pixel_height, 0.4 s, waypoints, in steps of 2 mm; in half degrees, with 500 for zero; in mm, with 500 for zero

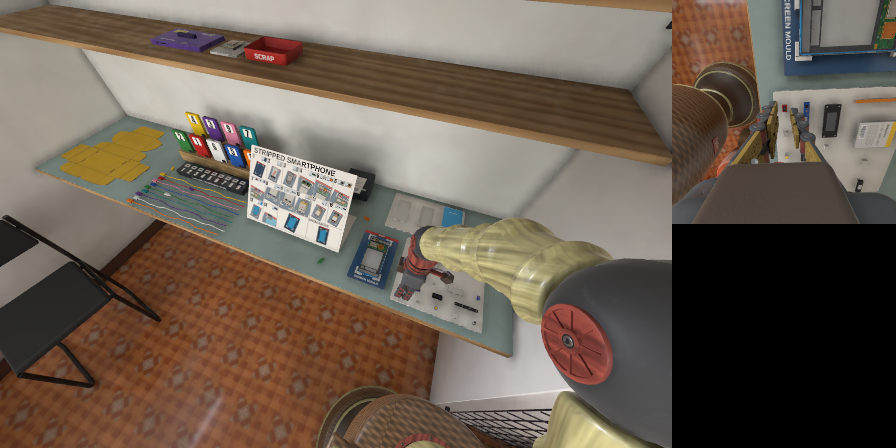R 215 756 315, 0 100 1, 38 -1 92, 19. Camera 1614, 0 79 61, 100 0 0

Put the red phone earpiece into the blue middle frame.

R401292417
